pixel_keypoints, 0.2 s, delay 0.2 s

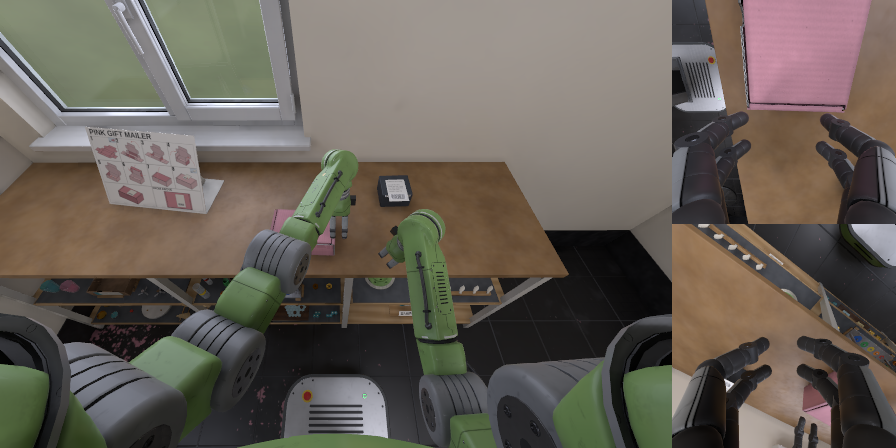R 183 85 774, 2 28 96, -81 57 -14, 30, tips 18 -23 146, 18 23 146, -18 23 147, -18 -23 147. L 10 -2 857, 0 58 81, 3 -81 58, 80, tips 19 48 147, 18 -48 147, -18 -48 147, -18 48 147. Base. Head 0 54. Camera 1621, 0 -58 -81

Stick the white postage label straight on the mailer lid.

R536526575535510563528525576t500501500i500500500m500500500r500500500 L502463500502482496502514503i500500500m500500500r500501499 B500500500
